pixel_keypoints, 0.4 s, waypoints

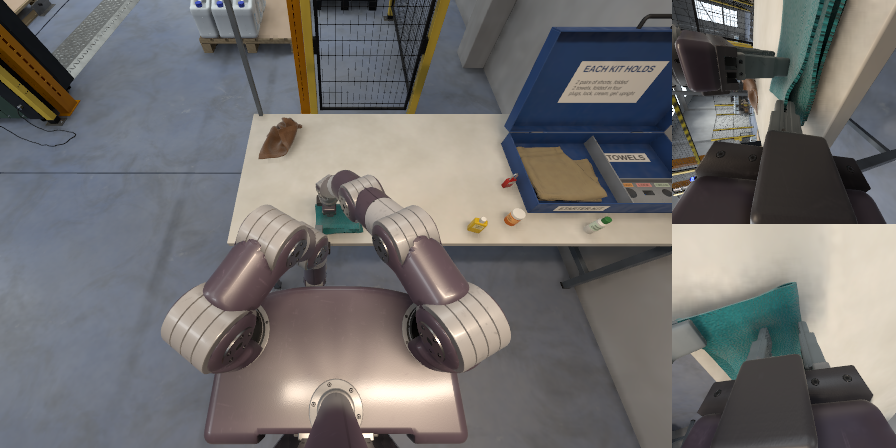R -23 -61 1066, 1 25 97, 0 -97 25, 40. L -65 20 1016, 1 -67 74, 0 74 67, 3. Base. Head 0 62. Camera 1746, 0 -47 -88

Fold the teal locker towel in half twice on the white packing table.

R492459495493488495493462497 L480540497482507494482503501
